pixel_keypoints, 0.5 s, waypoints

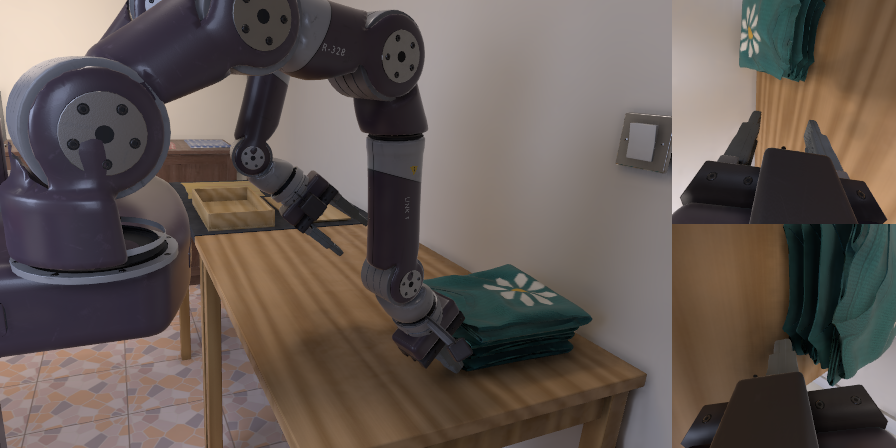R 180 214 787, 48 66 58, 66 -71 27, 0. L 22 18 910, 72 59 37, -64 76 5, 59. Base. Camera 437, 5 -96 -28

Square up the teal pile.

R589641501613714500622695501 L461453500 B500500500
